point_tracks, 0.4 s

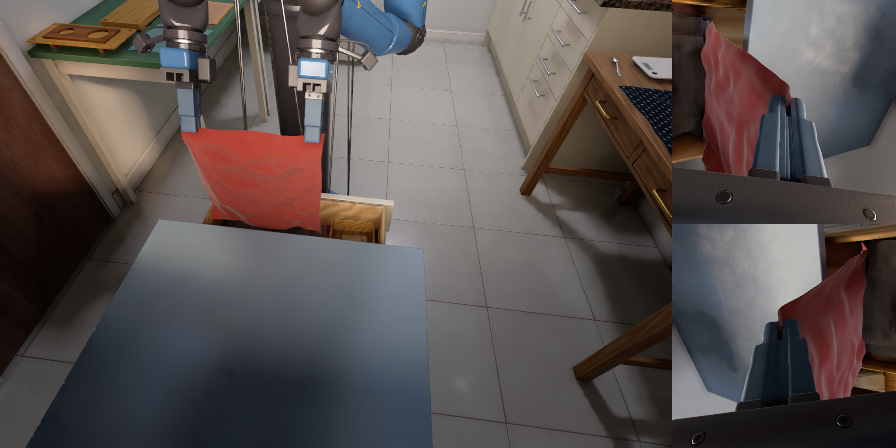R -265 -180 660, -8 94 34, 8 -33 94, 2. L -41 -159 649, -8 94 34, -8 33 -94, 2. Base. Camera 727, 3 -65 -76
0: (185.8, 51.9, 0.619)
1: (187.1, 124.6, 0.650)
2: (192.6, 123.7, 0.670)
10: (316.0, 61.6, 0.608)
11: (311.1, 135.1, 0.638)
12: (312.8, 133.8, 0.659)
base: (0.000, 0.000, 0.000)

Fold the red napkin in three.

0: (184.5, 73.7, 0.622)
1: (186.5, 145.0, 0.655)
2: (192.2, 143.1, 0.676)
10: (313.8, 84.0, 0.611)
11: (309.2, 156.1, 0.643)
12: (311.0, 153.8, 0.664)
